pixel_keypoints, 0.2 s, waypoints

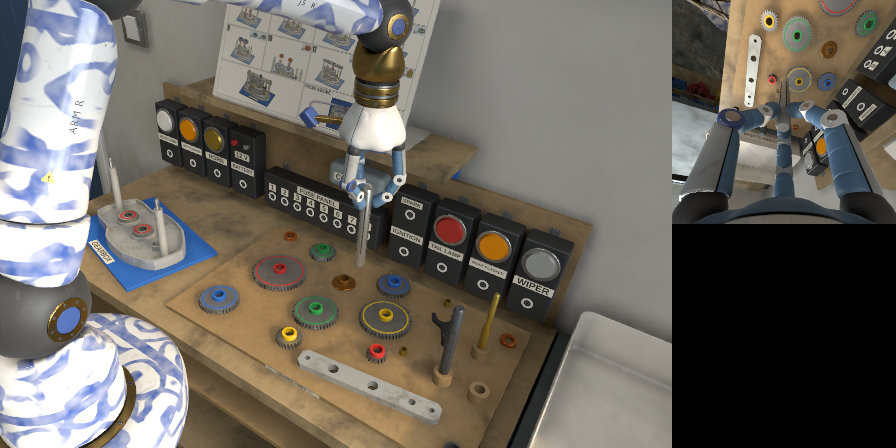R 45 -40 777, -5 84 55, 65 -39 65, 11, tips 0 -13 146, 11 6 146, -12 7 146. Base. Camera 685, 7 -83 -55

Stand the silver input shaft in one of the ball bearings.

R474334570468444570476438560t500517491i480488486m520487487 B500500499
